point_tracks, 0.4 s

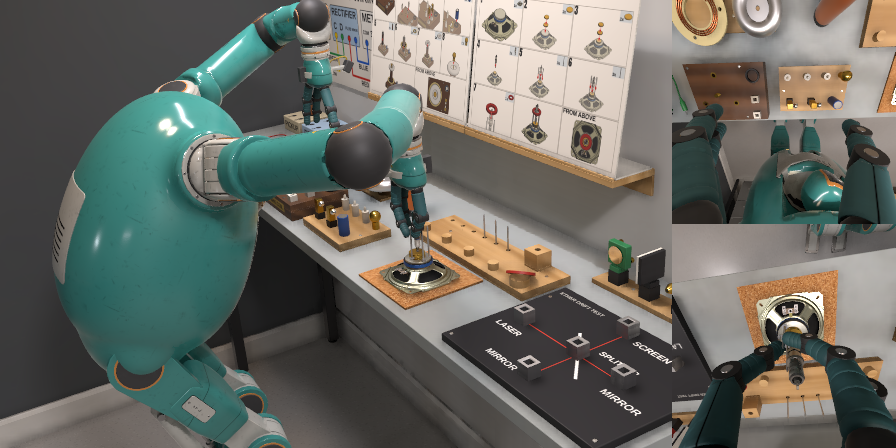R 141 10 1469, 13 92 38, -37 -31 88, 18, tips 0 -8 145, 12 6 145, -12 49 146. L -28 -216 1757, 10 92 39, 37 33 -87, 126, tips 0 75 145, 12 -74 147, -12 -74 147. Base. Camera 1527, -10 -92 -39
0: (406.2, 166.3, 1.424)
1: (417.1, 231.8, 1.452)
2: (407.5, 225.1, 1.486)
3: (0.000, -0.008, 0.145)
4: (0.012, 0.006, 0.145)
5: (-0.012, 0.049, 0.146)
10: (316.4, 69.2, 1.710)
11: (334.7, 131.4, 1.693)
12: (310.7, 116.6, 1.820)
13: (0.000, 0.075, 0.145)
14: (0.012, -0.074, 0.147)
15: (-0.012, -0.074, 0.147)
base: (0.000, 0.000, 0.000)

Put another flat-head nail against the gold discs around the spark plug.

0: (407.2, 168.8, 1.428)
1: (418.0, 233.8, 1.458)
2: (408.7, 227.3, 1.490)
3: (0.000, -0.007, 0.144)
